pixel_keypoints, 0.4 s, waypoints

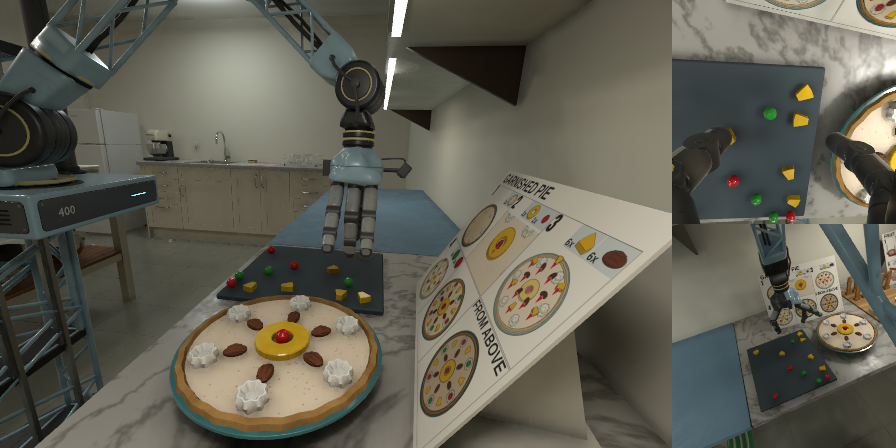R 34 29 604, -4 98 18, -14 18 -97, 95, tips 0 -65 176, 30 121 160, 0 53 178, -30 125 157. Camera 305, 3 -97 -25

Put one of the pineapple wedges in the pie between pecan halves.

R525431610521506580525519645t500514500i500503497m500481500r500501500
